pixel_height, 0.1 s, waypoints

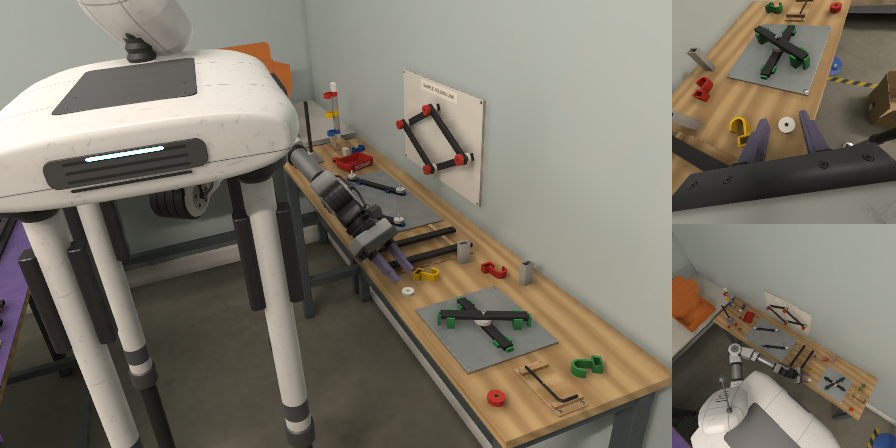R 88 671 1018, 59 64 -50, -65 -1 -76, 42. Base. Camera 723, -4 47 88, 100 9 0

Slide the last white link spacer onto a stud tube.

R407285019500499500500 B500500500
